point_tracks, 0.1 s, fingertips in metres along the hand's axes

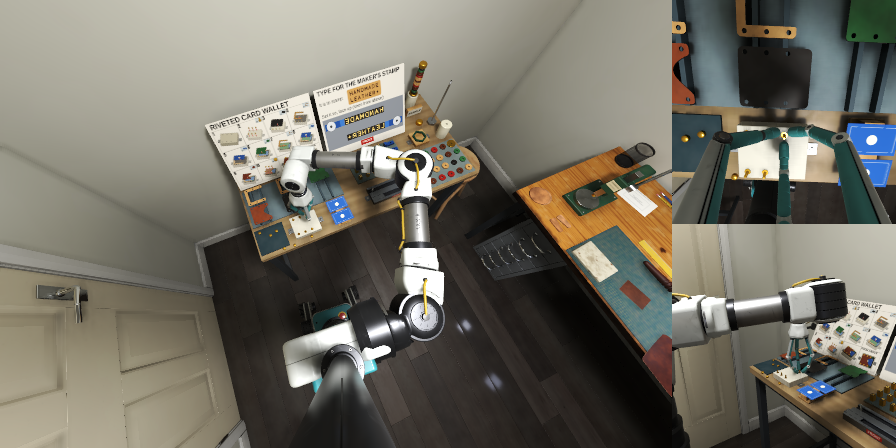R -129 -44 1015, 0 36 93, 100 7 -3, 14, tips 0 -13 200, 12 6 200, -12 7 200. Camera 969, 0 -36 -93
0: (301.0, 200.1, 0.903)
1: (300.9, 212.4, 1.015)
2: (308.8, 213.0, 1.014)
3 thumb: (0.000, -0.013, 0.200)
4 index: (0.012, 0.006, 0.200)
5 middle: (-0.012, 0.007, 0.200)

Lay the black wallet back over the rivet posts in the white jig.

0: (300.9, 199.5, 0.896)
1: (300.8, 212.0, 1.009)
2: (308.8, 212.5, 1.008)
4 index: (0.011, 0.006, 0.200)
